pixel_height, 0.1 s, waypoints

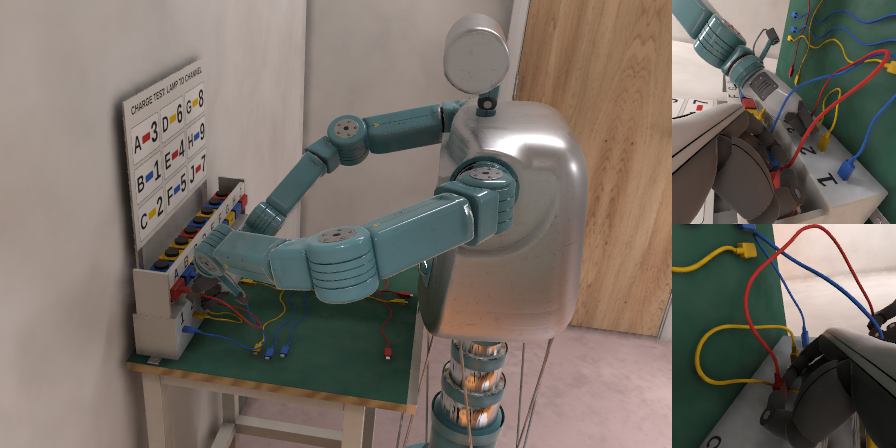R -249 795 1227, -64 77 9, -11 2 -99, 4, tips 21 34 106, 18 59 107, 7 46 63. L -247 704 1116, -56 82 12, -21 0 -98, 3, tips 17 -34 107, 18 -60 109, 7 -43 74. Base. Camera 847, 2 43 90, 100 -5 0

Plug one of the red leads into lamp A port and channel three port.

R202301051500500500496t499518490i504484490m500499500 L191293142501501499499t500500499i500501499m500500500 B500500500
